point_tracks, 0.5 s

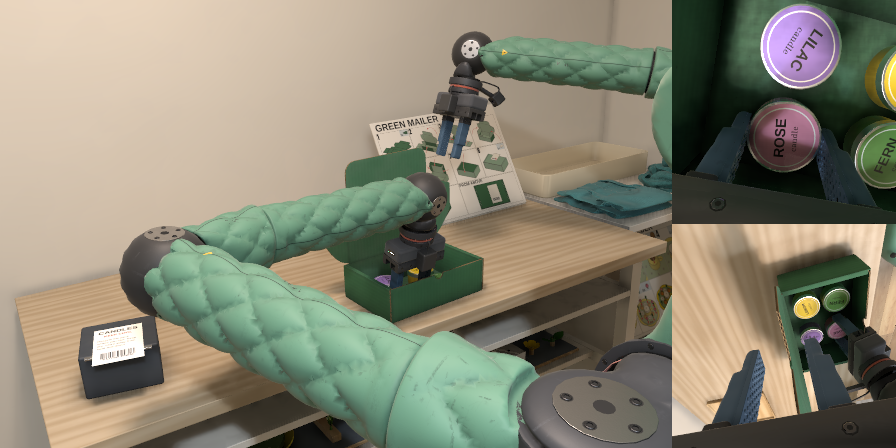R 240 -154 1361, -22 97 12, 52 22 -82, 35. L 141 133 1245, -6 87 49, 84 -22 50, 54. Base. Camera 566, -5 -94 -33
0: (461.8, 94.3, 1.347)
1: (439.4, 148.7, 1.384)
2: (456.8, 152.1, 1.339)
10: (415.2, 238.3, 1.187)
11: (422.4, 286.2, 1.264)
12: (392.5, 296.6, 1.227)
base: (0.000, 0.000, 0.000)

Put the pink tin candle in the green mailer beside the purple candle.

0: (461.4, 94.5, 1.347)
1: (439.0, 148.9, 1.384)
2: (456.4, 152.2, 1.339)
10: (415.0, 238.6, 1.187)
11: (424.8, 285.7, 1.267)
12: (389.7, 298.0, 1.223)
